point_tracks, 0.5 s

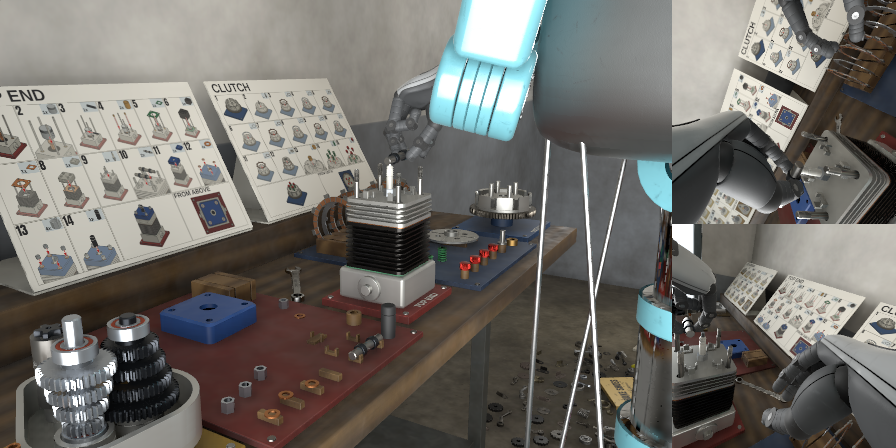R 135 -132 1097, -13 95 -27, -98 -16 -9, 21, tips 15 29 125, 21 65 125, 4 65 125. L 101 -109 927, -33 94 -2, 79 26 -55, 3, tips 16 -34 124, 16 -59 125, 7 -45 63. Base. Camera 340, -1 -97 -23
0: (418.2, 86.0, 1.130)
1: (423.4, 149.3, 1.099)
2: (400.6, 145.4, 1.095)
3: (0.015, 0.029, 0.125)
4: (0.021, 0.065, 0.125)
5: (0.004, 0.065, 0.125)
10: (429.7, 73.0, 0.930)
11: (409.8, 150.9, 0.921)
12: (396.7, 147.8, 0.933)
13: (0.016, -0.034, 0.124)
14: (0.016, -0.059, 0.125)
15: (0.007, -0.045, 0.063)
base: (0.000, 0.000, 0.000)

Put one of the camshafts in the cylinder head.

0: (418.3, 85.8, 1.130)
1: (423.4, 149.2, 1.099)
2: (400.7, 145.3, 1.095)
3: (0.016, 0.029, 0.124)
10: (432.5, 95.1, 0.944)
11: (411.3, 171.8, 0.938)
12: (400.0, 168.7, 0.949)
13: (0.017, -0.050, 0.118)
14: (0.019, -0.044, 0.119)
